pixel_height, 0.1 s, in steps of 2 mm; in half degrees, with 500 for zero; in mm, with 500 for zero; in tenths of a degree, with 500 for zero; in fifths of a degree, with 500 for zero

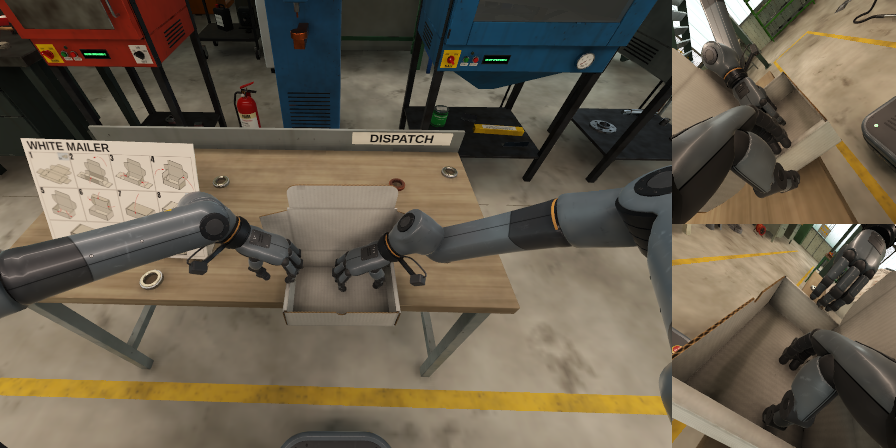R 57 649 356, -1 100 1, -100 -1 2, 65, tips 17 5 123, 27 85 125, 6 88 124, -16 88 121. L -131 576 338, 2 100 2, -100 2 0, 34, tips 17 -21 123, 26 -70 124, 6 -72 124, -15 -73 121. Base. Head 0 50. Camera 1467, 0 76 65, 100 0 0

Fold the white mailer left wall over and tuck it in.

R359285403500500499499t500502500i500502500m500500500r500500500 L277278435499500502502t500501500i500496501m500500500r500500500 B500500500
